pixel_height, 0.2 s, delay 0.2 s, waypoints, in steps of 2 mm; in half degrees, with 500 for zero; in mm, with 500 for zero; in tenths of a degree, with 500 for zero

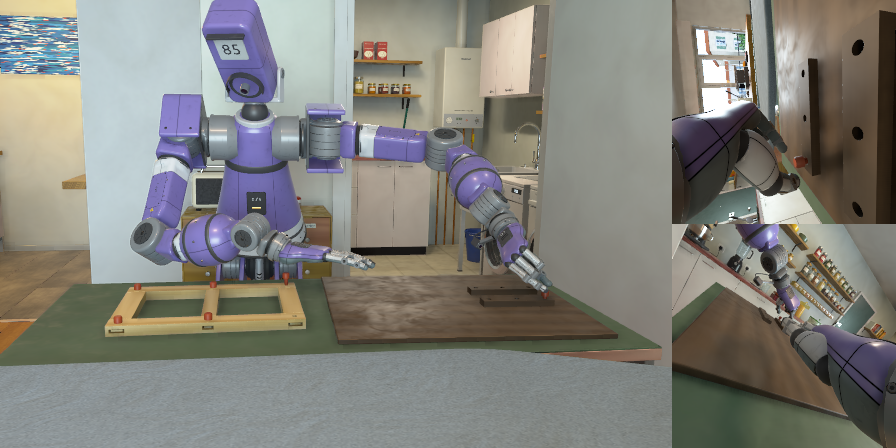R -1 372 1313, 46 88 -12, 85 -48 -22, 30, tips 55 104 74, 27 143 97, 4 153 102, -17 145 98. L 426 330 1233, 69 63 -35, 45 0 89, 20, tips 15 -23 125, 15 -71 126, 6 -43 74, -10 -40 66. Base. Camera 1243, 0 17 99, 100 -1 0

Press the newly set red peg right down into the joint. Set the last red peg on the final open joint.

R332290435500501500499m500499501r500500500 L543283457500500500499t500500500i499500500m500500499r500500500 B500500500
